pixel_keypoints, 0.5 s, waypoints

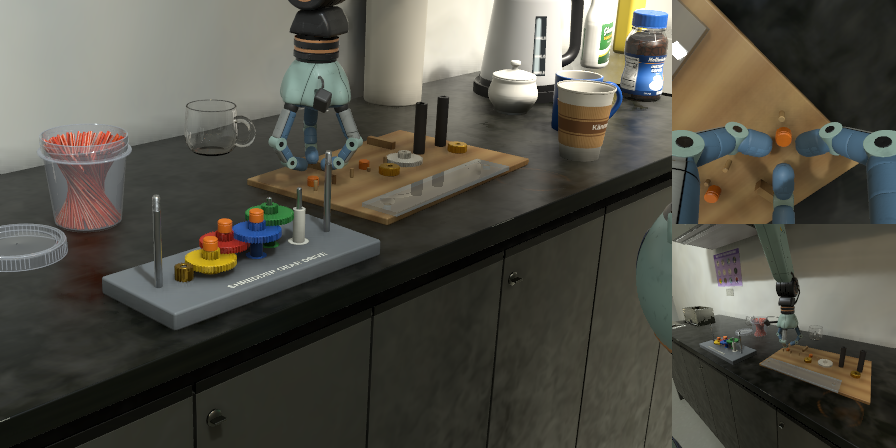R -31 -76 1410, -3 94 34, -92 -17 36, 22, tips 0 -19 132, 17 9 133, -17 9 132. Base. Camera 447, 3 -94 -34

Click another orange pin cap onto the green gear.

R479307506491439505460431507t500500500i499499500m501499500 B500500500
